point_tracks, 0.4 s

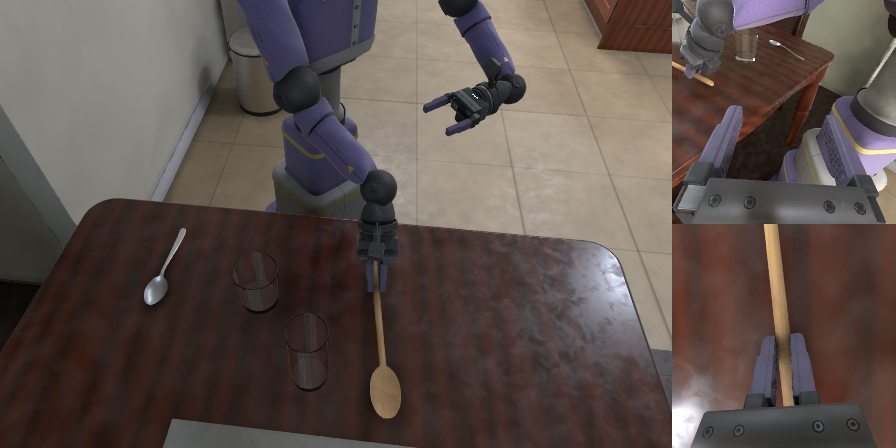R 73 110 866, 0 96 27, -100 1 -2, 11. L 211 -214 962, -88 41 -24, -47 -71 52, 68. Camera 765, 1 -65 -76
0: (376.8, 219.7, 0.833)
1: (383.8, 283.1, 0.867)
2: (366.8, 283.2, 0.866)
10: (487.0, 97.2, 0.991)
11: (426.8, 104.9, 0.986)
12: (452.3, 130.7, 0.939)

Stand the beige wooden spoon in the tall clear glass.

0: (380.9, 197.9, 0.758)
1: (385.6, 267.7, 0.793)
2: (373.4, 267.4, 0.795)
10: (486.9, 97.0, 0.991)
11: (426.8, 104.8, 0.986)
12: (452.3, 130.6, 0.939)
